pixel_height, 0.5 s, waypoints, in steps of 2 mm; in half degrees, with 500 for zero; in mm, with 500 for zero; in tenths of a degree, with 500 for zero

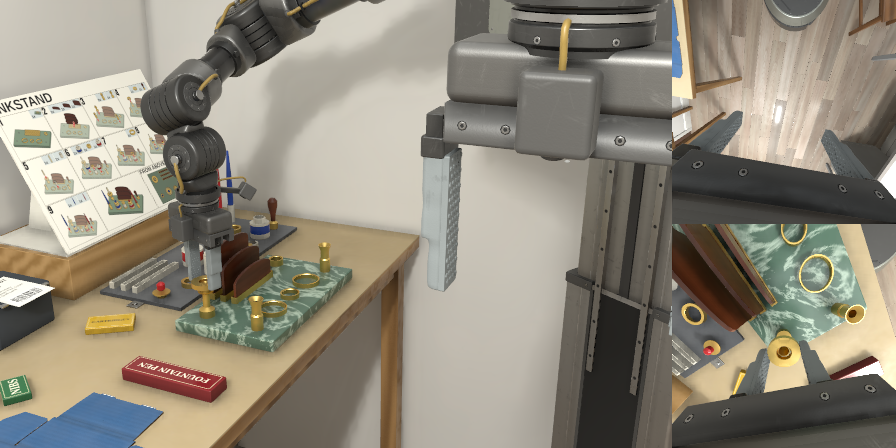R -221 506 1149, 0 100 0, 71 0 -70, 42. L 110 164 359, 0 100 0, 89 1 -45, 110. Base. Camera 1398, 0 34 94, 100 1 0

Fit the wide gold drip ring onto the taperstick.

R204282440500500500494 L555283617 B500500500
